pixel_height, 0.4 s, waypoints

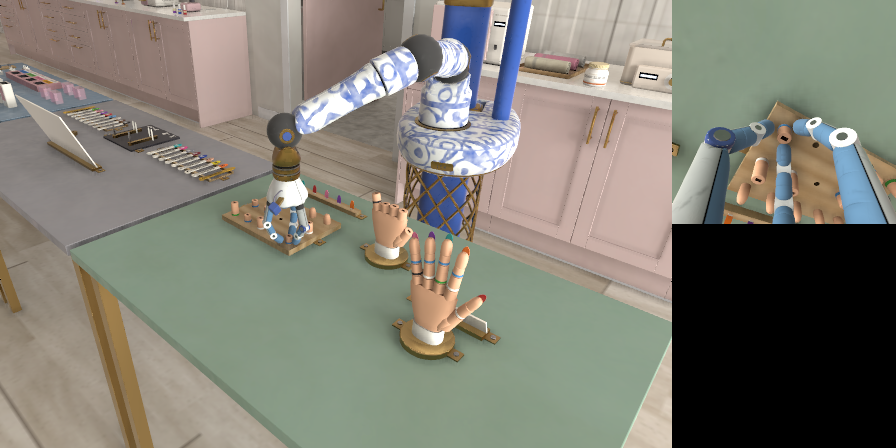R -98 587 993, 1 100 0, -74 1 67, 26, tips 0 -21 146, 18 10 147, -18 10 146. Base. Camera 622, 1 49 87, 100 -2 0

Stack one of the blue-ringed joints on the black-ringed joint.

R288236032500500500495t500504500i496499500m503499500
